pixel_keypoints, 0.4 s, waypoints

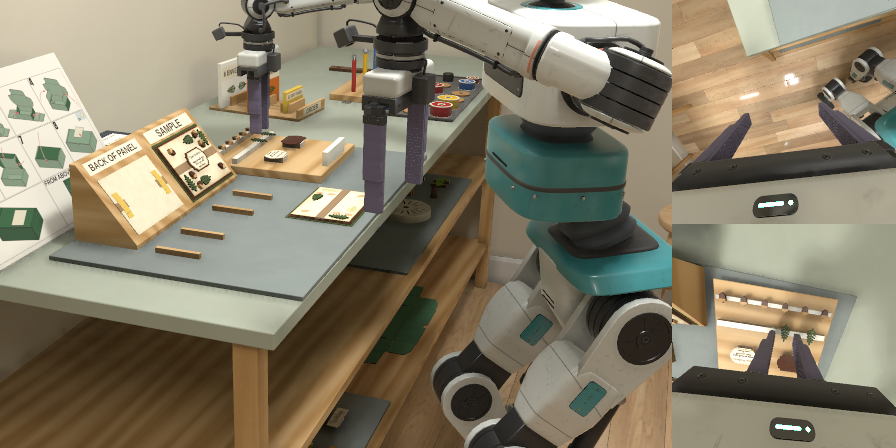R -165 -212 2084, -1 94 35, 28 -33 90, 33. L 79 -48 1299, -2 93 35, 44 -31 84, 126. Base. Camera 626, 2 -93 -36

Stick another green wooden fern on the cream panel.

R421275501418361501426352501 L561315500 B500500500
